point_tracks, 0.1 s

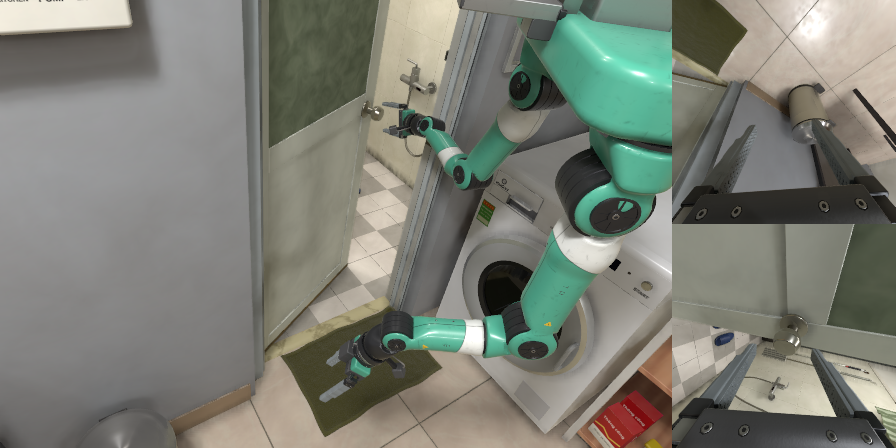R 176 -373 1524, -48 -33 81, -7 -91 -41, 80. L -16 352 990, -56 59 58, -15 62 -77, 80. Base. Camera 1538, 10 -77 -63
0: (406.4, 121.4, 1.426)
1: (385.6, 130.7, 1.544)
2: (384.9, 101.9, 1.503)
10: (359.2, 356.0, 0.920)
11: (324.2, 398.1, 0.951)
12: (331.5, 358.9, 1.028)
base: (0.000, 0.000, 0.000)

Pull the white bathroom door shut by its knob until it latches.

0: (407.0, 120.0, 1.426)
1: (386.1, 129.1, 1.543)
2: (386.2, 100.2, 1.502)
10: (359.1, 355.9, 0.920)
11: (324.2, 398.1, 0.951)
12: (331.4, 358.8, 1.028)
